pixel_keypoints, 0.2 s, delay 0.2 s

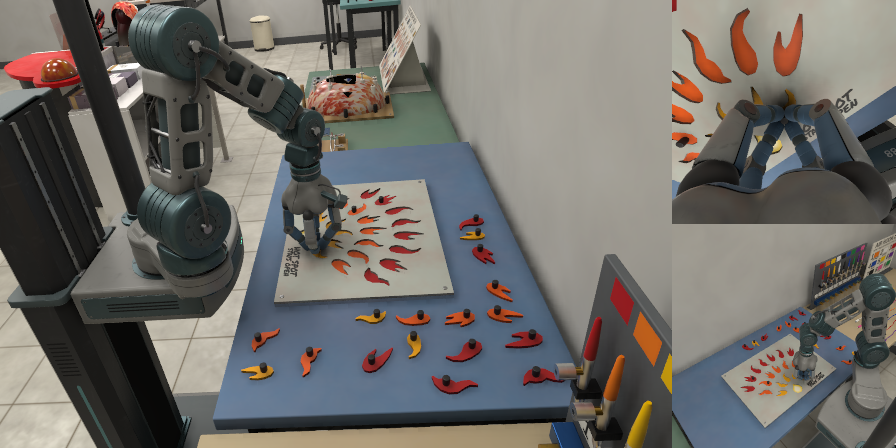R -45 39 1091, 8 84 53, -100 6 7, 9, tips 0 -13 157, 14 0 157, 0 15 158, -14 0 157. Base. Camera 642, -9 -84 -53

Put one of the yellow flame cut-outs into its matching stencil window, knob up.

R472452500489525500467527501t500491500i507500500m500508500r491500500 B500500500
